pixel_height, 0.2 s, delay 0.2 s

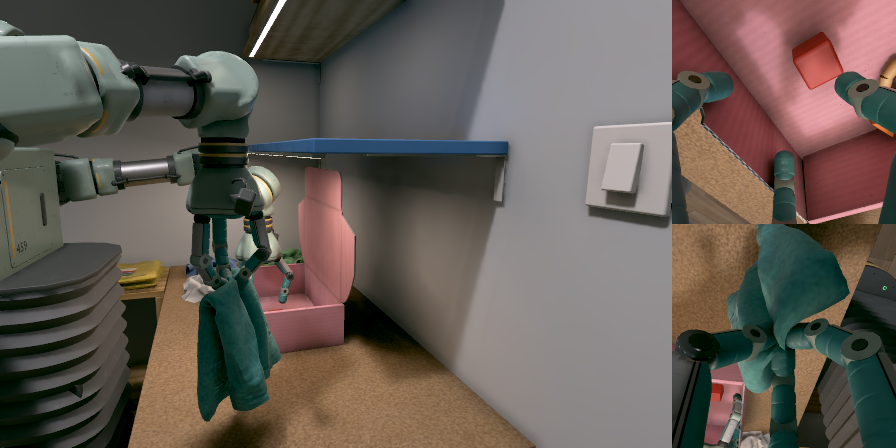R -139 169 526, 0 100 0, -100 0 3, 3, tips 0 -12 145, 8 4 143, -7 4 143. L -162 316 859, 0 100 0, 95 0 31, 80, tips 0 48 147, 42 -24 147, -42 -24 147. Base. Camera 385, 0 17 99, 100 -1 0

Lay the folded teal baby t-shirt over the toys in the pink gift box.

R227281216500500500508t500519488i478488483m522488483 L253299070500500500501t500500500i501499500m500500500 B500500500
